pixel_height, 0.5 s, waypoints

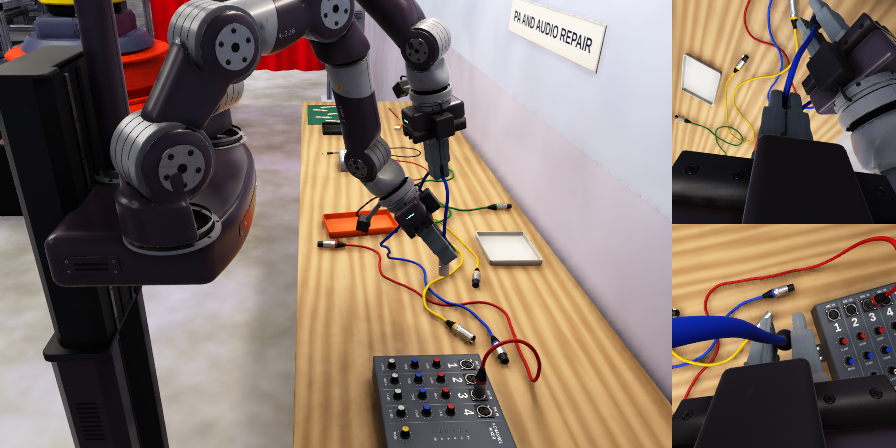R 203 504 869, 65 74 -17, -10 -14 -99, 18. L 185 369 927, 20 98 9, -93 21 -28, 5. Base. Camera 715, 1 46 89, 100 -1 0

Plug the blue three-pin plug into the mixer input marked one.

R467306152509445508482 L476250211499538501495 B500500500
